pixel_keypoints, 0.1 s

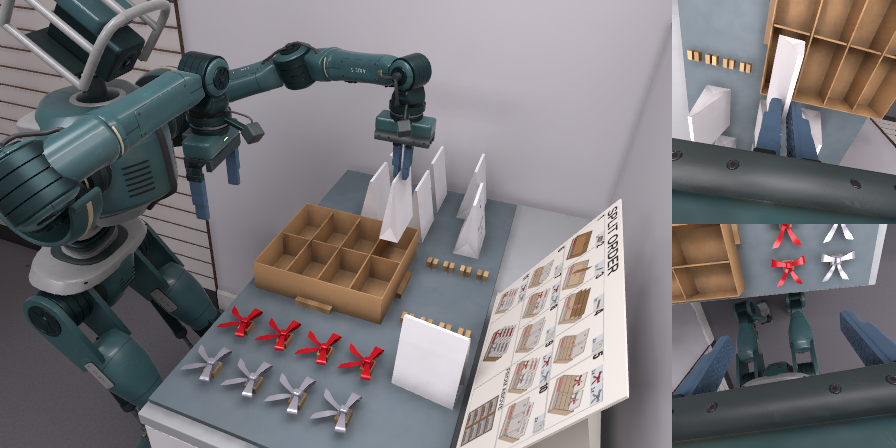R -201 -51 924, -1 83 55, -27 53 -80, 110. L 134 -107 1109, -1 83 55, -92 -22 32, 7. Base. Camera 778, 1 -83 -55

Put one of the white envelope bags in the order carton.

R375357500 L568355512557434511567436512 B500500500
